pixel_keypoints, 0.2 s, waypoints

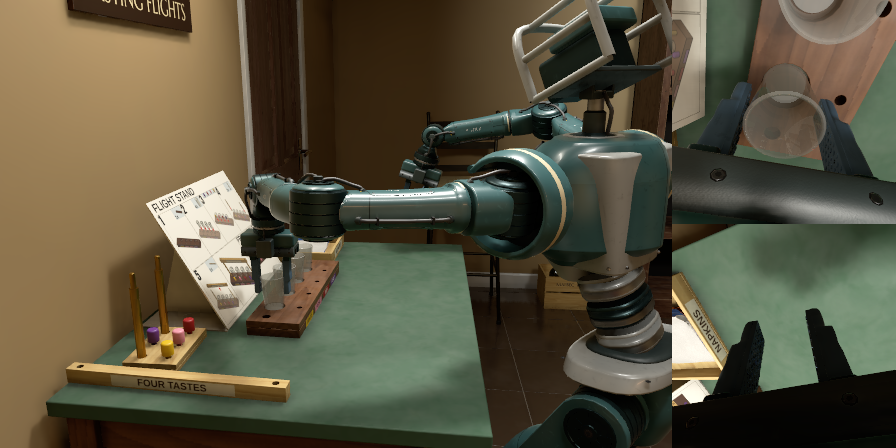R 214 -54 1617, -27 91 30, 93 33 -18, 35. L -133 132 1177, 3 97 24, 98 1 -17, 52. Base. Camera 488, -3 -97 -25

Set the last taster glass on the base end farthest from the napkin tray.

R586412500 L433513501452596501422595500 B500500500
